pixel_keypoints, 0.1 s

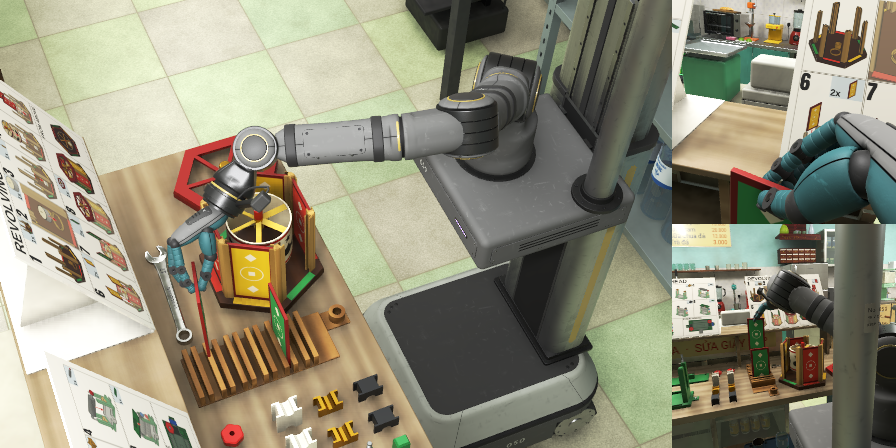R -205 88 1532, 6 98 20, -97 10 -21, 1, tips 13 30 104, 18 44 105, 4 43 106. Base. Camera 1507, 1 -62 -78

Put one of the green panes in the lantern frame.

R386411494386533492375531494t501507498i500496499m500497499 B500500500
